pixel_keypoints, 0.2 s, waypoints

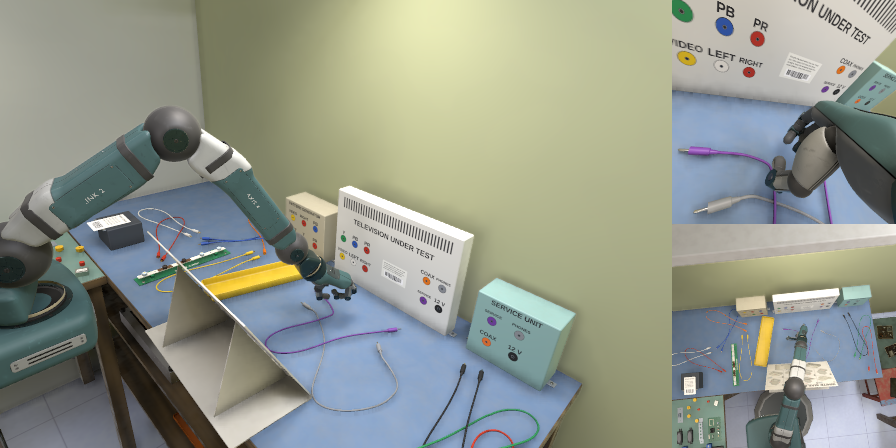R -5 201 1138, -7 76 65, 99 0 11, 12, tips 17 28 106, 18 66 107, 6 44 74. Base. Camera 720, 5 -90 -43

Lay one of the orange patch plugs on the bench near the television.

R496558515484605514499603515t500500500i500500500m500500500 B500500500
